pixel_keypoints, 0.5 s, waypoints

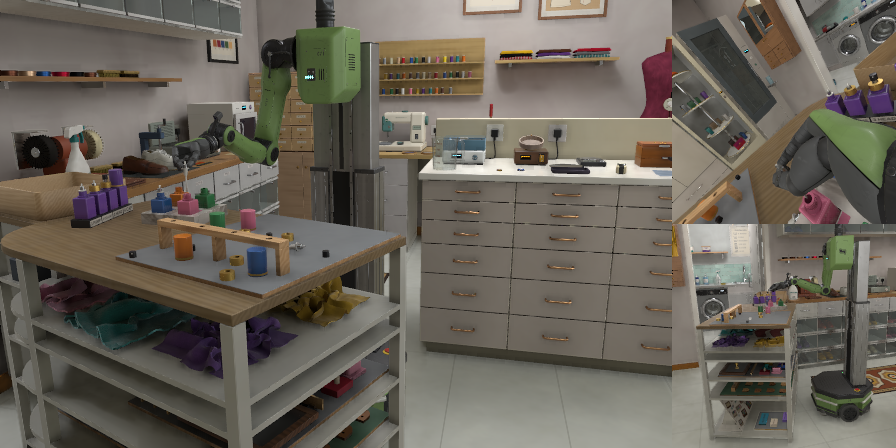R -427 -168 1614, 18 60 -78, -98 9 -16, 0, tips 15 35 124, 16 57 125, 7 44 66, -10 38 62. Base. Camera 1260, -2 -97 -24

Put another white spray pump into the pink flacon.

R350385501352417501348417502t501511496i502489496m500500500r500501499 B500500500
